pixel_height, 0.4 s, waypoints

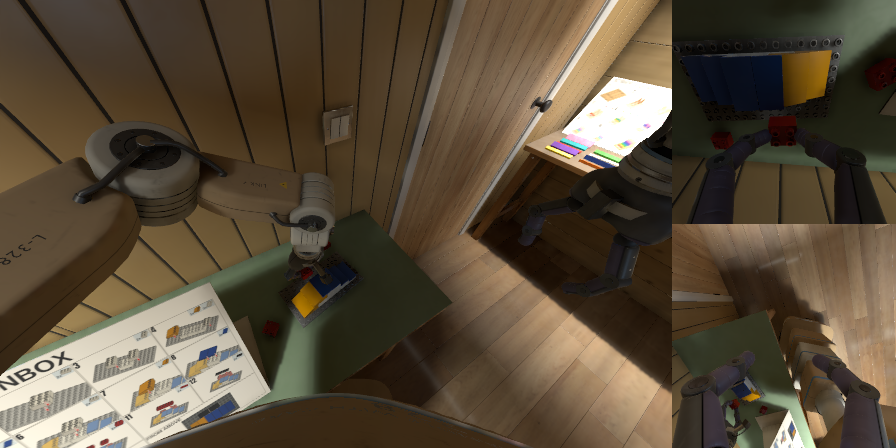R 315 284 181, 0 100 0, 17 0 -99, 67, tips 0 -42 146, 0 41 146. L -87 538 315, -17 97 20, -76 0 -65, 25, tips 0 20 145, 0 -22 146. Base. Head 0 48. Camera 624, 0 74 67, 100 0 0

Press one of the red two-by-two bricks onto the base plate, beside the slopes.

R548259341500500500501t500500500i500500500 L304275059500500500485t500476489i500535483 E500501
